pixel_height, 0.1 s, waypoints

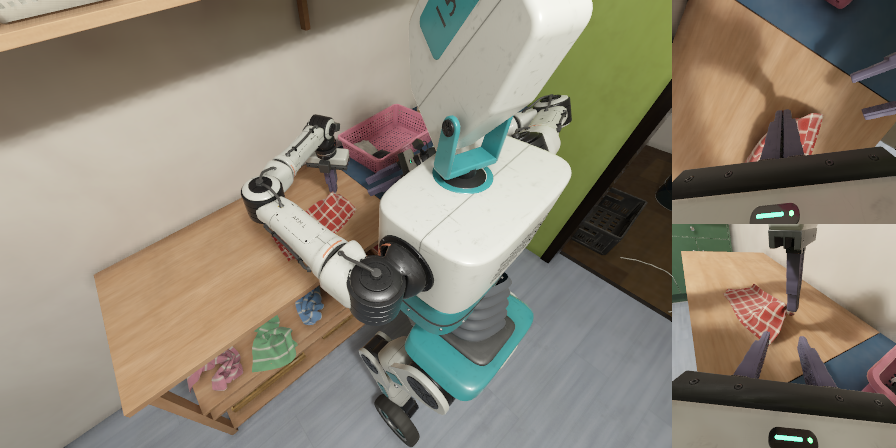R 57 692 771, -90 44 -4, -4 0 100, 49. L -73 697 780, 3 99 14, 97 0 -23, 2. Base. Camera 773, -7 75 66, 100 9 0

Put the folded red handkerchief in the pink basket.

R370185080499501499500 L334184098496508501498
